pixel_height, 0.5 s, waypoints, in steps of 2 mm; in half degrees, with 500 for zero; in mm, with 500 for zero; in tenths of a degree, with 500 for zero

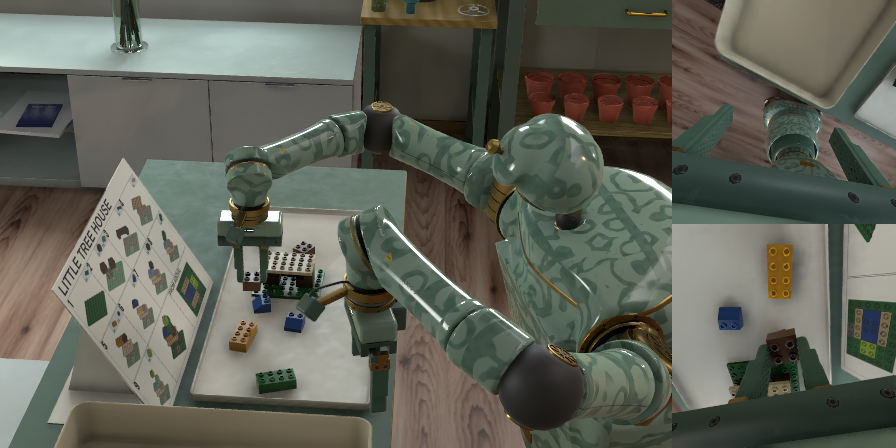R -144 1115 1665, 0 100 -1, -100 0 1, 30. L 48 943 1171, 0 100 0, -18 0 98, 110. Base. Camera 2002, 0 52 86, 100 -1 0

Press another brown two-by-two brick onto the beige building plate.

R269246442500509500470 L368373529500500500500 B500500500
